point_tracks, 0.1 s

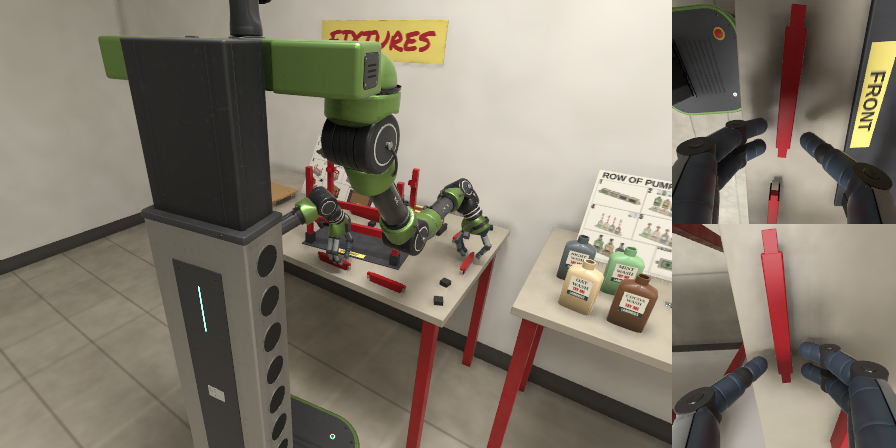R 476 100 1389, 6 84 53, -83 -25 49, 31, tips 0 -25 145, 12 23 147, -12 24 147. L 22 114 1347, 9 93 36, 59 -35 73, 32, tips 0 24 146, 12 -24 146, -12 -24 146. Base. Camera 1477, 1 -90 -44
0: (474.7, 222.7, 1.325)
1: (477.6, 253.6, 1.376)
2: (463.0, 249.4, 1.402)
3: (0.000, -0.025, 0.145)
4: (0.012, 0.023, 0.147)
5: (-0.012, 0.024, 0.147)
10: (338.2, 223.7, 1.303)
11: (345.7, 253.2, 1.366)
12: (336.9, 259.4, 1.328)
13: (0.000, 0.024, 0.146)
14: (0.012, -0.024, 0.146)
15: (-0.012, -0.024, 0.146)
base: (0.000, 0.000, 0.000)

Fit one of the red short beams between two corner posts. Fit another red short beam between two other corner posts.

0: (473.4, 228.5, 1.336)
1: (475.1, 258.5, 1.389)
2: (463.3, 255.0, 1.410)
3: (0.000, -0.020, 0.145)
4: (0.012, 0.017, 0.147)
5: (-0.012, 0.019, 0.147)
10: (338.0, 229.7, 1.314)
11: (344.9, 259.2, 1.374)
12: (337.5, 264.5, 1.342)
13: (0.000, 0.019, 0.146)
14: (0.012, -0.020, 0.146)
15: (-0.012, -0.020, 0.146)
